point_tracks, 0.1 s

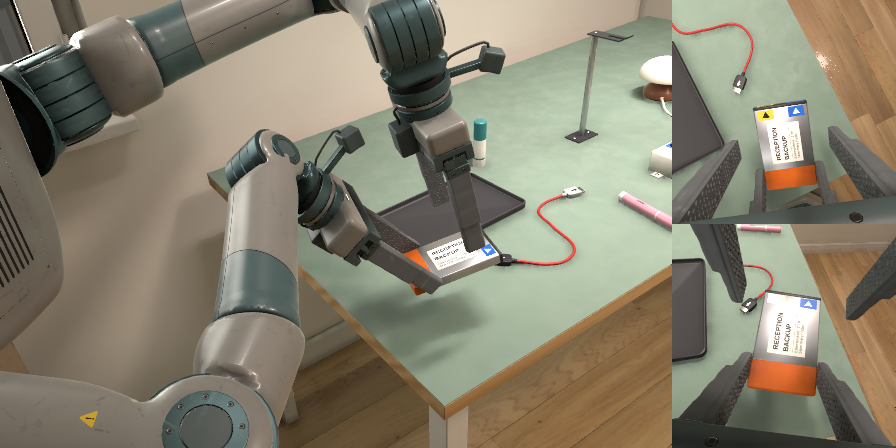R 111 54 815, 74 45 50, 24 52 -82, 74. L 155 -9 787, 32 75 57, 24 52 -82, 102. Camera 606, -10 -83 -55
0: (352.8, 222.9, 0.755)
1: (405.9, 243.8, 0.854)
2: (430.3, 284.0, 0.777)
10: (433.1, 139.6, 0.718)
11: (474.1, 242.0, 0.737)
12: (436.7, 193.7, 0.837)

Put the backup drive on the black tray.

0: (352.4, 222.6, 0.755)
1: (406.9, 245.3, 0.850)
2: (428.7, 281.2, 0.781)
10: (434.5, 142.0, 0.720)
11: (474.7, 244.3, 0.740)
12: (437.6, 195.7, 0.839)
